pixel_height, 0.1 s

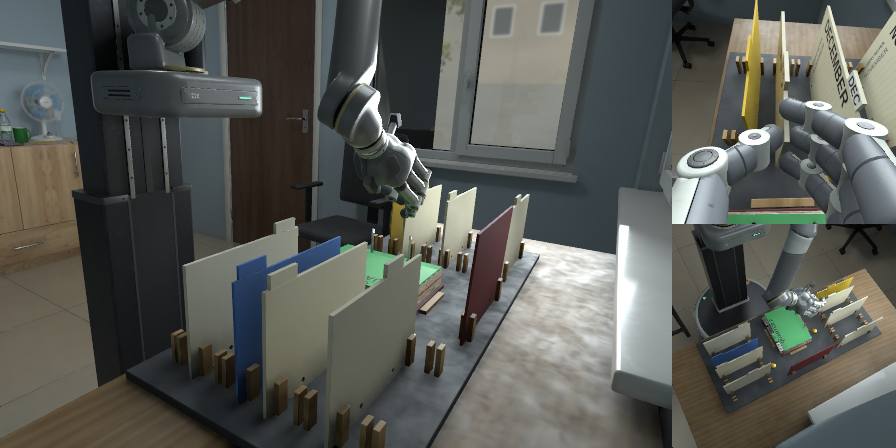R 151 182 876, 47 64 60, 81 -4 -58, 3, tips 0 -12 175, 30 4 176, 0 14 179, -30 6 177. Base. Camera 342, 1 27 96, 100 -4 0

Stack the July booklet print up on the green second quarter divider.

R406197159500500500507t500496500i500505500m500503500r500505500
